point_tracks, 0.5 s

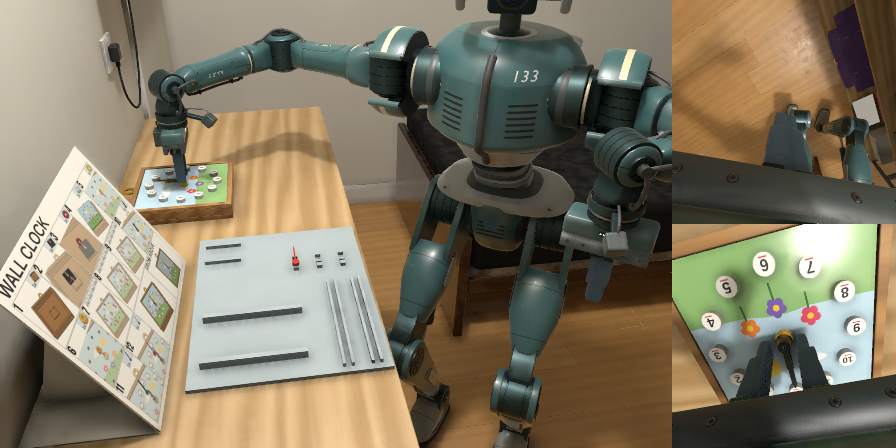R -355 -115 1411, 2 86 52, 14 51 -85, 26. L 367 95 868, 3 85 53, -83 -27 48, 0. Base. Camera 690, -3 -85 -52
0: (172.4, 124.0, 1.349)
1: (181.6, 168.7, 1.431)
2: (180.1, 177.4, 1.392)
10: (611.5, 217.4, 0.805)
11: (586.6, 287.5, 0.873)
12: (601.2, 292.0, 0.863)
base: (0.000, 0.000, 0.000)

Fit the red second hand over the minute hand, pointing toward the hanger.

0: (184.1, 116.2, 1.291)
1: (195.9, 163.0, 1.372)
2: (189.4, 172.2, 1.334)
10: (611.5, 217.5, 0.805)
11: (586.6, 287.6, 0.873)
12: (601.2, 292.1, 0.863)
